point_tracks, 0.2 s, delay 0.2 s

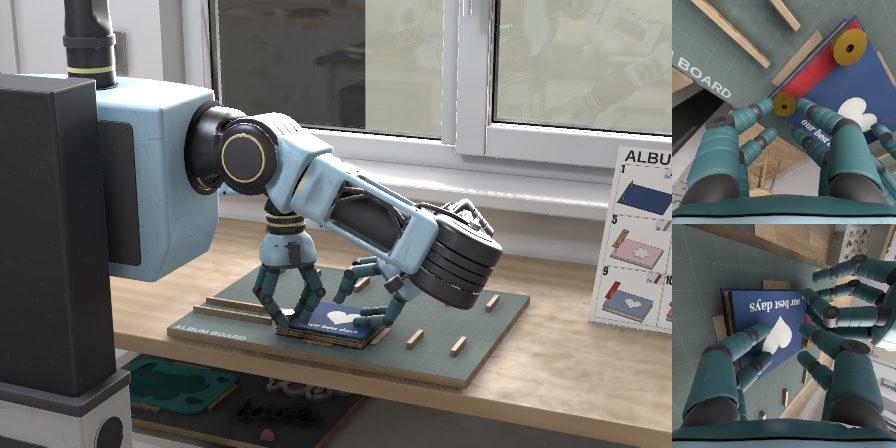R 30 126 1747, -72 54 44, -61 -79 -3, 29, tips 19 -22 131, 19 24 131, -19 23 131, -19 -21 131. L -71 139 1744, 3 97 24, 95 -11 30, 21, tips 19 19 132, 19 -18 132, -19 -16 131, -19 16 131. Base. Camera 1513, -1 -95 -30
0: (411.9, 263.6, 1.694)
1: (364.1, 316.4, 1.748)
2: (344.7, 291.5, 1.746)
3: (0.019, -0.022, 0.131)
4: (0.019, 0.024, 0.131)
5: (-0.019, 0.023, 0.131)
6: (-0.019, -0.021, 0.131)
10: (285.8, 237.9, 1.716)
11: (301.7, 310.8, 1.750)
12: (276.6, 314.2, 1.738)
13: (0.019, 0.019, 0.132)
14: (0.019, -0.018, 0.132)
15: (-0.019, -0.016, 0.131)
16: (-0.019, 0.016, 0.131)
base: (0.000, 0.000, 0.000)

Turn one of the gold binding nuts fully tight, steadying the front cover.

0: (411.5, 265.7, 1.695)
1: (365.7, 321.0, 1.749)
2: (342.4, 291.2, 1.747)
3: (0.019, -0.031, 0.133)
6: (-0.019, -0.033, 0.133)
10: (282.7, 237.7, 1.717)
11: (288.9, 313.2, 1.741)
12: (275.7, 311.7, 1.747)
13: (0.019, -0.008, 0.118)
14: (0.019, 0.020, 0.108)
15: (-0.019, 0.019, 0.109)
16: (-0.019, -0.020, 0.109)
